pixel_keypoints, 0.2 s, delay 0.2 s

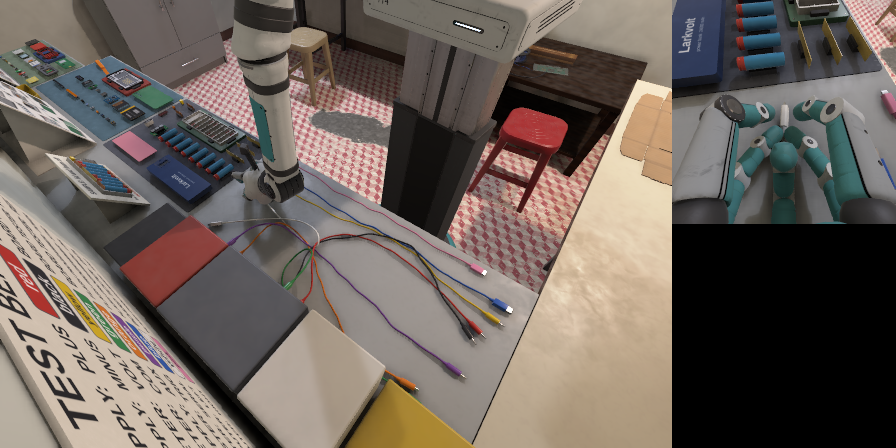R -242 -113 900, -51 -9 85, 79 35 51, 23, tips 0 -29 146, 28 -9 147, 5 6 146, 12 -17 93, -8 -3 147. Base. Camera 669, -3 -60 -80

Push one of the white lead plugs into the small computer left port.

R430439503411436505421443500t500500500i500500500m499498499r500500500l502501498 B500500500
